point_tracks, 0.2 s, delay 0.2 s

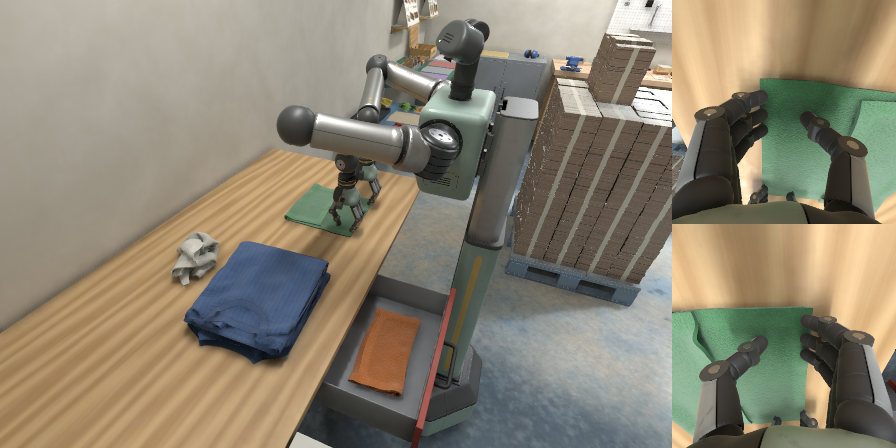R 110 -104 1507, 0 84 55, 93 20 -31, 37, tips 0 -28 145, 23 27 146, 0 27 146, -23 27 147. L 36 -4 1351, 1 84 54, -93 -20 32, 37, tips 0 28 145, 23 -27 147, 0 -27 147, -23 -26 146. Base. Camera 1635, 3 -83 -55
0: (364.5, 168.3, 1.442)
1: (356.3, 195.1, 1.516)
2: (370.3, 197.7, 1.499)
3: (0.000, -0.028, 0.145)
4: (0.023, 0.027, 0.146)
5: (0.000, 0.027, 0.146)
6: (-0.023, 0.027, 0.147)
10: (345.7, 191.6, 1.287)
11: (337.8, 220.4, 1.361)
12: (353.1, 223.6, 1.342)
13: (0.000, 0.028, 0.145)
14: (0.023, -0.027, 0.147)
15: (0.000, -0.027, 0.147)
16: (-0.023, -0.026, 0.146)
base: (0.000, 0.000, 0.000)

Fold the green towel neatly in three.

0: (364.0, 170.6, 1.447)
1: (356.0, 197.2, 1.522)
2: (369.8, 199.8, 1.504)
3: (0.000, -0.028, 0.144)
4: (0.023, 0.028, 0.146)
10: (344.1, 193.7, 1.294)
11: (336.5, 222.2, 1.368)
12: (351.6, 225.5, 1.349)
13: (0.000, 0.029, 0.145)
